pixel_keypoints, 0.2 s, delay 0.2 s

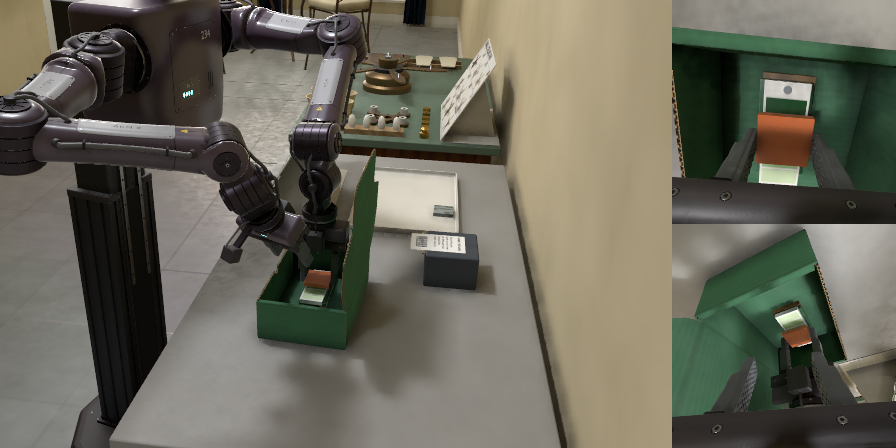R -78 52 1255, 28 51 81, -84 -27 46, 54. L -35 105 1424, -3 90 44, 98 11 -16, 51. Base. Camera 1546, 2 -90 -44

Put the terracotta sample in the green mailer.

R431491500472552500438533500 L483500503503583502462576503 B500500500
